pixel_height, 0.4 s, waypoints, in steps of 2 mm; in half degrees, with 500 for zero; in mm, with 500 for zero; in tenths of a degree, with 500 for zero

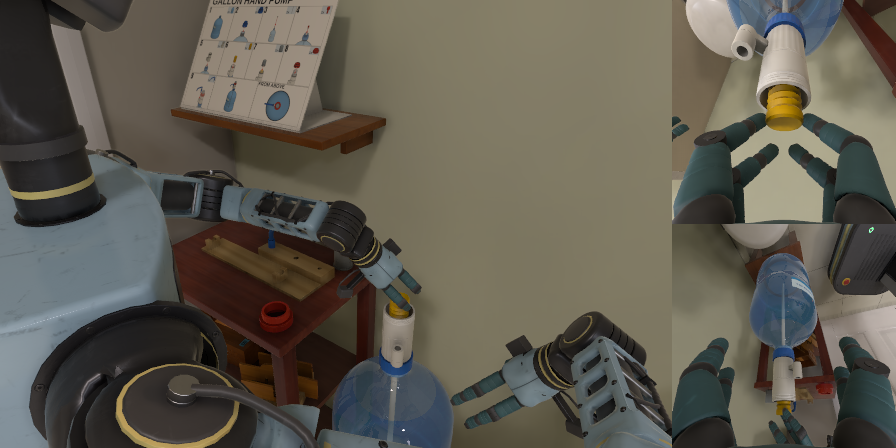R 247 559 483, -31 84 45, -83 0 -56, 112, tips 19 -66 131, 19 66 131, -19 66 131, -19 -66 131. L 130 506 680, 56 79 24, -40 0 92, 34, tips 19 25 131, 19 -25 131, -19 -14 129, -19 13 129. Base. Camera 1453, -1 46 89, 100 1 0

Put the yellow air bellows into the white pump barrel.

R492390447 L404292472500500500485t500489497i500517495m500504498r500496498
